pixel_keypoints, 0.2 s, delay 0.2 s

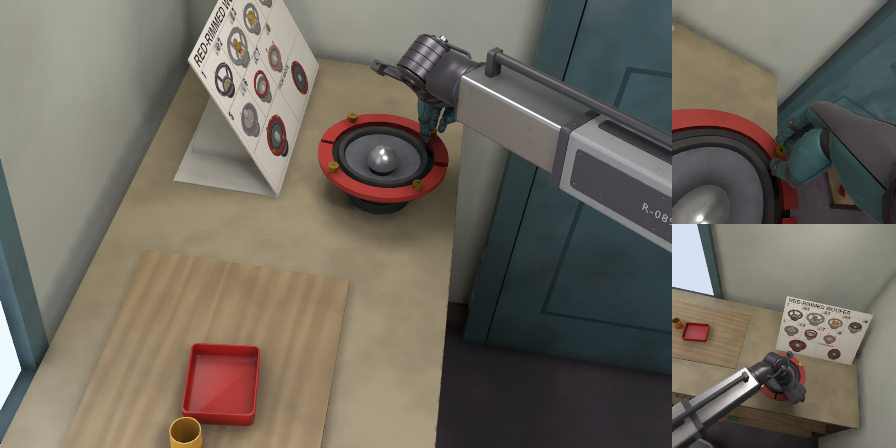R 170 -167 1546, -8 72 69, 56 -54 63, 23, tips 15 29 122, 23 67 123, 6 67 123, -9 32 78, -18 32 70. Base. Camera 1059, 7 -72 -70

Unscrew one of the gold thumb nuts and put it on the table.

R604272499582356508606356493t500500500i500500499m500500500r500500500l500500500 B500500500
